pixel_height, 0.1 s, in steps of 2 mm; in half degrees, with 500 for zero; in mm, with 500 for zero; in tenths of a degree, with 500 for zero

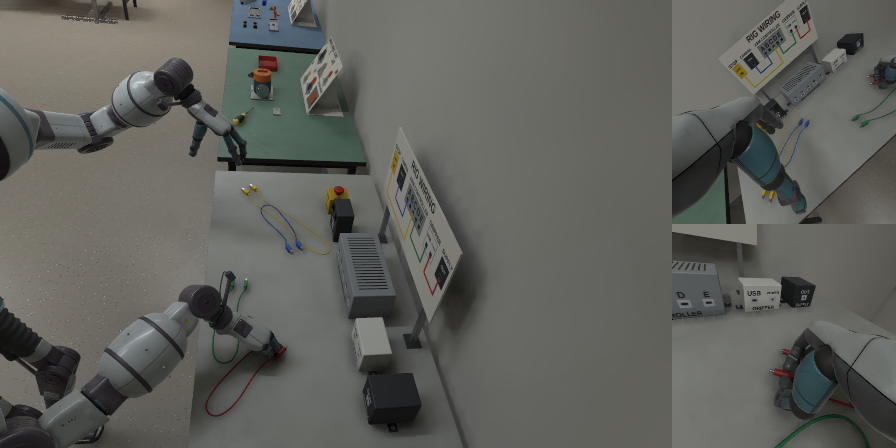R -51 1085 715, 26 92 30, 83 -5 -56, 3, tips 24 41 133, 27 74 135, 8 54 93. L -264 780 1163, 0 100 0, -100 0 9, 119, tips 21 14 152, 30 -130 154, 6 -130 154. Base. Camera 1885, 9 65 75, 99 -14 0

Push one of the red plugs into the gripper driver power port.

R264343399500500500498t500503500i500495500m501500500 L215155553
